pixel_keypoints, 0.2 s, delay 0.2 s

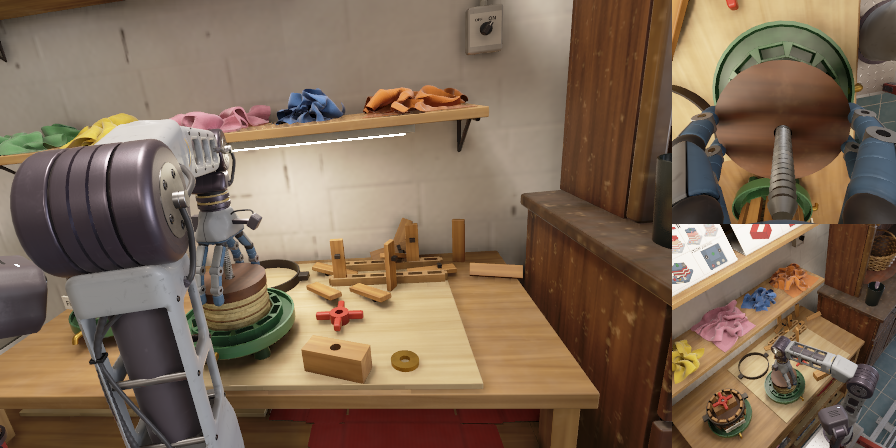R -208 111 770, 10 95 31, -28 32 -90, 125, tips 19 -72 146, 18 69 147, -18 68 147, -18 -72 146. Base. Camera 458, -11 -95 -31

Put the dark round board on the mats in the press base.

R382497500412559503372612496t500496500i500503500m500503500r500497500
